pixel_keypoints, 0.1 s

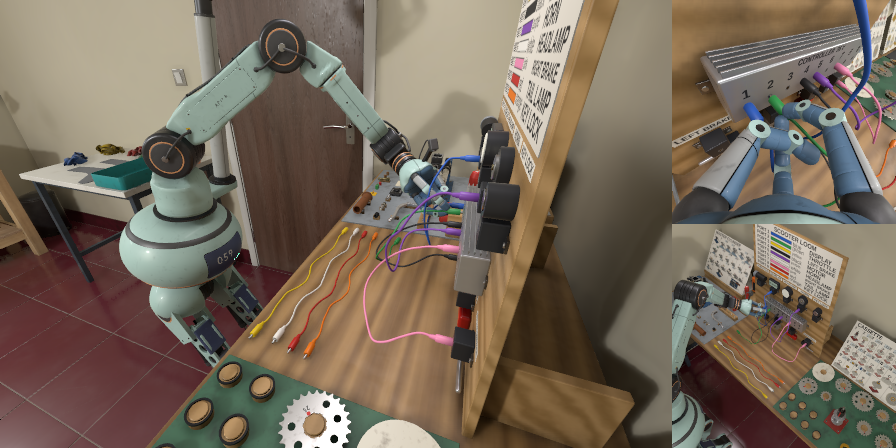R 243 -36 671, 41 70 -59, -88 46 -8, 15, tips 0 29 101, 8 2 143, -9 2 143. Base. Camera 1305, -4 -88 -48

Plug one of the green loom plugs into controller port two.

R582426495621468495605481494t500500500i482494488m518495488
